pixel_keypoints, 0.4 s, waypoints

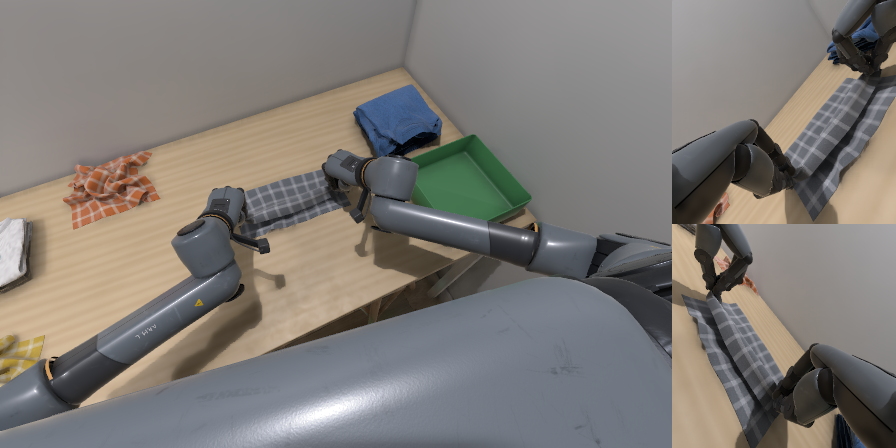R 0 -95 739, -9 24 97, -73 -68 10, 0, tips 17 39 123, 23 47 124, 6 52 124, -13 48 121. L -214 -18 692, -9 25 96, 6 97 -25, 0, tips 13 -39 124, 24 -49 124, 6 -52 125, -13 -48 121. Base. Camera 662, 0 -46 -89

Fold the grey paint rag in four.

R505421528503454524495444524t504524489i499487494m500492496r500500500 L397474534408503529408490529t507469486i498515493m500510495r500500500 B500500500
